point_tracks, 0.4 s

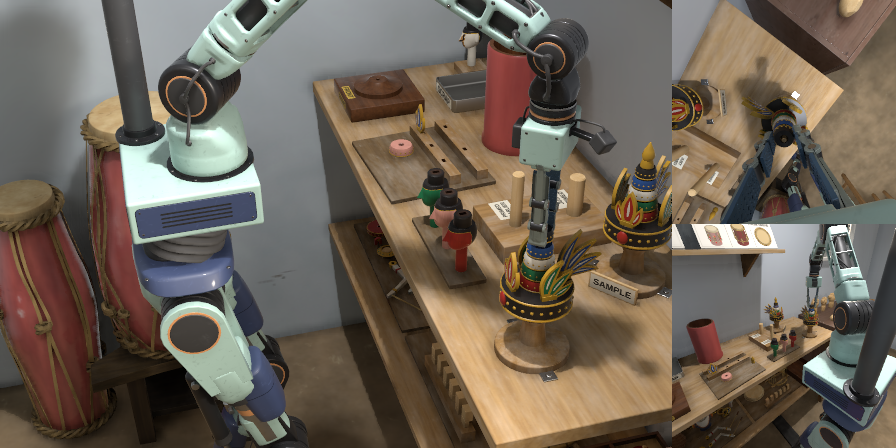R 308 1 1432, 5 83 55, -45 51 -73, 32. Base. Camera 1045, -4 -83 -55
0: (547.7, 153.4, 1.367)
1: (546.7, 215.2, 1.452)
2: (536.5, 232.9, 1.413)
base: (0.000, 0.000, 0.000)

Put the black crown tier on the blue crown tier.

0: (547.2, 158.2, 1.371)
1: (543.1, 224.9, 1.444)
2: (539.1, 231.7, 1.429)
